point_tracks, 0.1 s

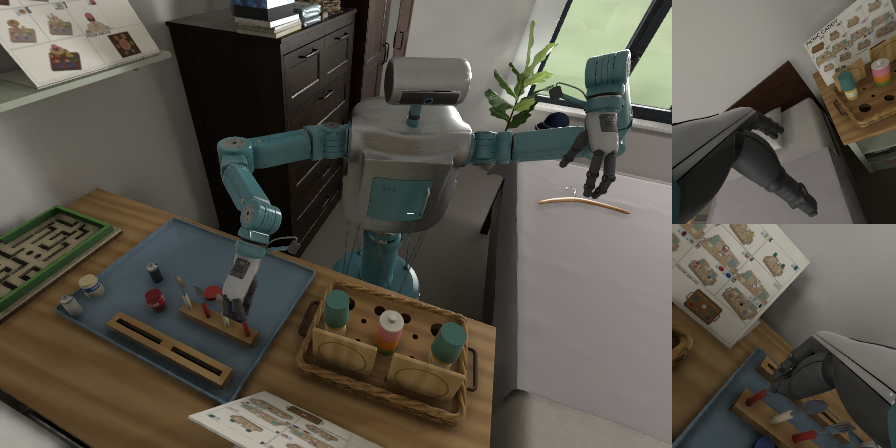R -211 201 746, -10 83 55, -39 48 -78, 0, tips 16 39 125, 21 54 126, 4 53 126. L 539 -106 737, -4 75 66, 3 -66 75, 96, tips 15 12 123, 21 -106 124, 4 -106 125. Base. Camera 778, 4 -75 -66
0: (238.6, 272.4, 0.679)
1: (244.7, 308.8, 0.754)
2: (239.3, 314.9, 0.738)
3: (0.016, 0.039, 0.125)
4: (0.021, 0.054, 0.126)
5: (0.004, 0.053, 0.126)
10: (607.5, 125.1, 0.658)
11: (563.3, 162.3, 0.781)
12: (590.2, 191.1, 0.694)
13: (0.015, 0.012, 0.123)
14: (0.021, -0.106, 0.124)
15: (0.004, -0.106, 0.125)
base: (0.000, 0.000, 0.000)

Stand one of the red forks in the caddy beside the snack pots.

0: (238.2, 271.0, 0.676)
1: (244.4, 307.6, 0.751)
2: (239.0, 313.8, 0.735)
3: (0.017, 0.052, 0.120)
4: (0.020, 0.047, 0.122)
5: (0.004, 0.050, 0.123)
10: (607.6, 125.2, 0.657)
11: (563.4, 162.3, 0.780)
12: (590.3, 191.1, 0.693)
